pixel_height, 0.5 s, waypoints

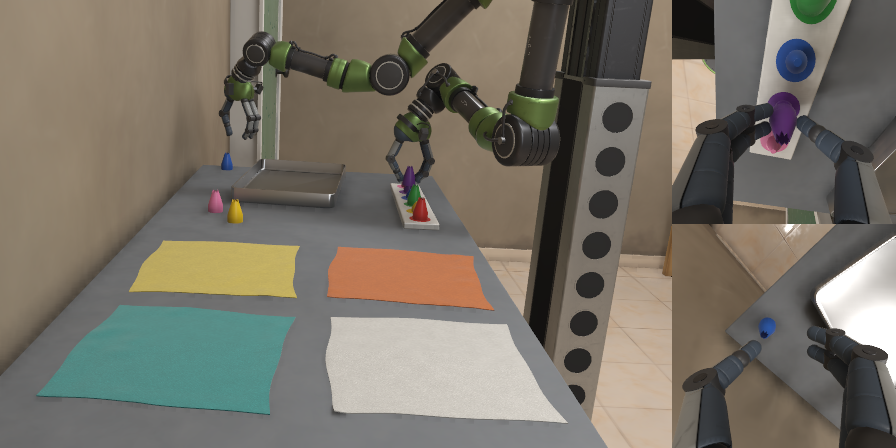R -252 289 1843, 0 100 -1, 82 -1 -57, 50, tips 0 -34 145, 12 33 146, -12 33 146. L 197 341 1620, 0 100 0, -99 0 -15, 25, tips 0 22 145, 12 -20 146, -12 -21 147. Base. Camera 397, 1 28 96, 100 -5 0

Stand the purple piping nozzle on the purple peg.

Rt500500500i500499500m500499500 L408181041501501501497t500498499i500501500m500502499 B500500500
